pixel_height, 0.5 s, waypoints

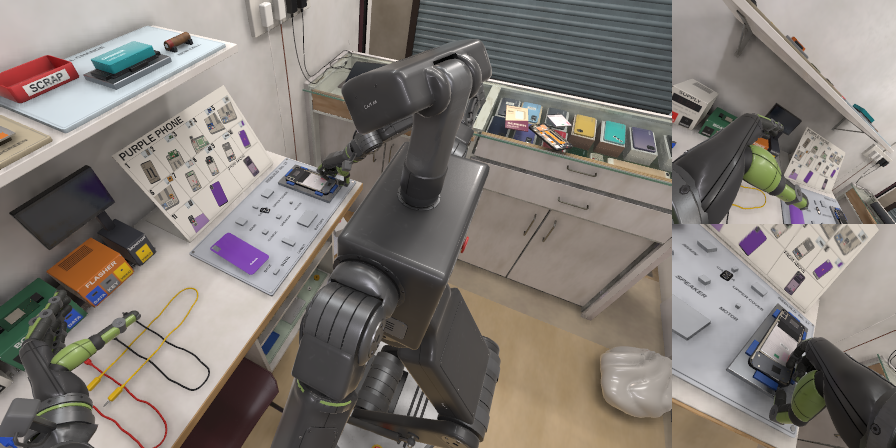R -16 757 856, -1 100 2, -89 -2 46, 21, tips 16 21 106, 17 73 108, 6 43 75, -10 40 66, -21 39 60. L -370 464 245, 19 18 97, 97 11 -21, 96, tips 15 12 123, 21 -106 124, 4 -106 125, -13 -107 122, -28 -104 102. Base. Camera 773, -1 75 66, 100 1 0

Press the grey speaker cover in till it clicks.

R333182016t500500500i500500500m500500500r500500500l500500500 L094308309t500500500 B500500500
